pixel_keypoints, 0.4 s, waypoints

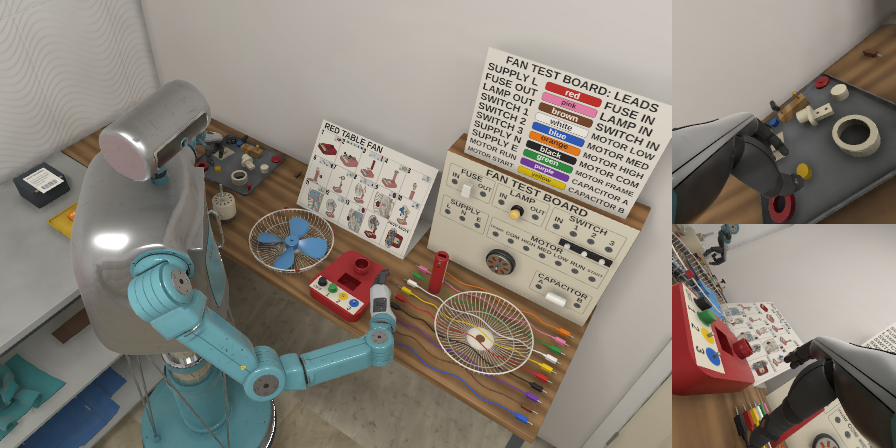R 134 196 1482, 29 4 96, -9 -99 7, 96, tips 15 -12 123, 21 106 124, 4 106 125. L -423 -230 1932, -2 70 71, -43 63 -64, 20, tips 15 -22 125, 15 -72 125, 7 -43 74. Base. Camera 1281, 2 -70 -71

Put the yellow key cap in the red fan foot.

R538612500t500500500i500500500 L377373514378420512385408515t500500500i500500500m500500500
